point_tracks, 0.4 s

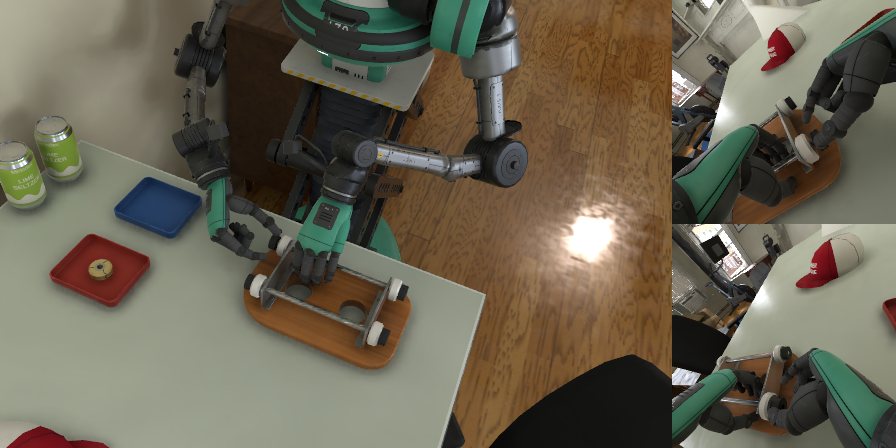R -120 33 1016, 82 53 23, -40 81 -44, 23, tips 15 19 125, 15 71 125, 6 43 72, -10 40 63, -21 39 58. L -47 72 1035, -12 68 73, 38 -64 66, 22, tips 15 -29 124, 21 -66 125, 5 -66 125, -12 -66 122, -28 -68 109. Camera 837, 10 -68 -73
0: (204.7, 205.1, 0.988)
1: (270.8, 232.3, 1.025)
2: (259.6, 252.8, 1.007)
3: (0.015, 0.019, 0.125)
4: (0.015, 0.071, 0.125)
5: (0.006, 0.043, 0.072)
6: (-0.010, 0.040, 0.063)
7: (-0.021, 0.039, 0.058)
10: (314.5, 217.2, 0.947)
11: (312.9, 255.8, 1.049)
12: (302.9, 272.5, 1.020)
13: (0.015, -0.029, 0.124)
14: (0.021, -0.066, 0.125)
15: (0.005, -0.066, 0.125)
16: (-0.012, -0.066, 0.122)
17: (-0.028, -0.068, 0.109)

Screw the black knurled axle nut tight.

0: (218.7, 184.8, 1.011)
1: (279.7, 219.0, 1.045)
2: (269.7, 234.5, 1.022)
3: (0.016, 0.024, 0.124)
4: (0.016, 0.070, 0.125)
5: (0.006, 0.043, 0.074)
6: (-0.010, 0.040, 0.065)
7: (-0.021, 0.039, 0.059)
10: (314.1, 223.4, 0.960)
11: (314.6, 258.4, 1.065)
12: (302.1, 279.7, 1.030)
13: (0.013, -0.018, 0.126)
14: (0.021, -0.065, 0.125)
15: (0.004, -0.067, 0.126)
